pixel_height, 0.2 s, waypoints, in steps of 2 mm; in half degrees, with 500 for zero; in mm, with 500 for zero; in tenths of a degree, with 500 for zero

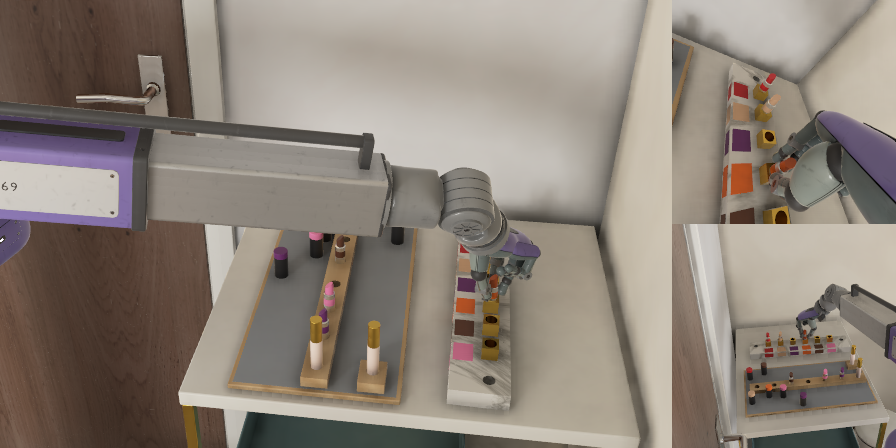R 223 735 949, 0 100 0, 70 0 71, 10, tips 15 35 121, 24 60 122, 5 59 122, -8 29 64, -18 31 56. Base. Camera 1619, 0 55 83, 100 0 0

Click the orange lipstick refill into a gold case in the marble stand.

R492283446500500500502t500498499i500503501m500503500r500501501l501500501 B500500500
